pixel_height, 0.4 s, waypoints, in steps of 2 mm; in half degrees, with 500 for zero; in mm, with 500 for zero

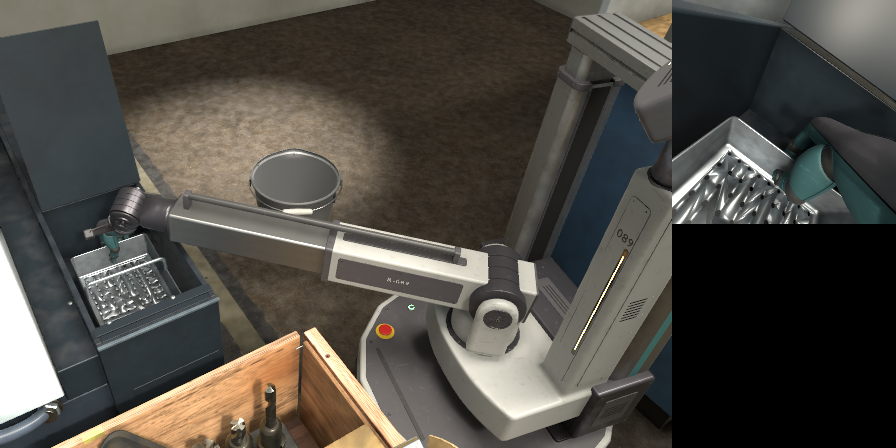R -477 1060 1045, -6 99 -13, -60 7 80, 0, tips 15 40 121, 21 52 120, 5 53 122, -12 51 119, -27 63 107. Camera 1455, 4 66 75, 100 -6 0

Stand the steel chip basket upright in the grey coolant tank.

R111257194500500500500t506534479i499482492m500494497r501495498
